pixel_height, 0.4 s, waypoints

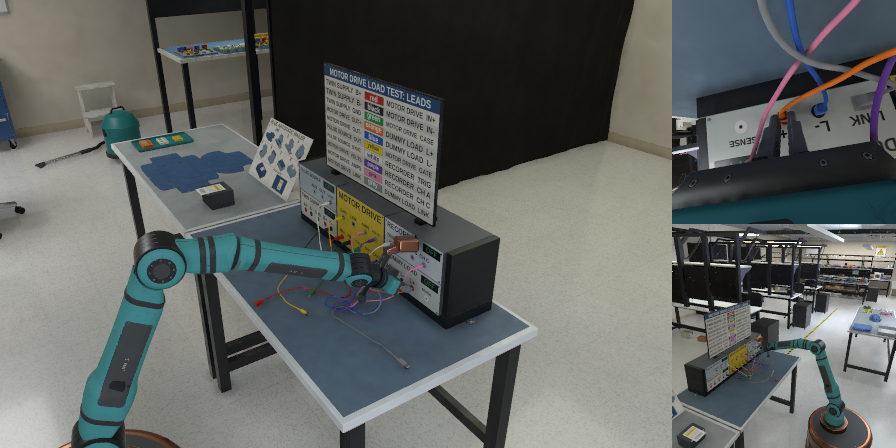R 200 989 1488, 69 58 43, -53 0 85, 11. Camera 1070, -1 46 89, 100 2 0

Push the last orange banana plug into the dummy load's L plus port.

R405286080500499499518
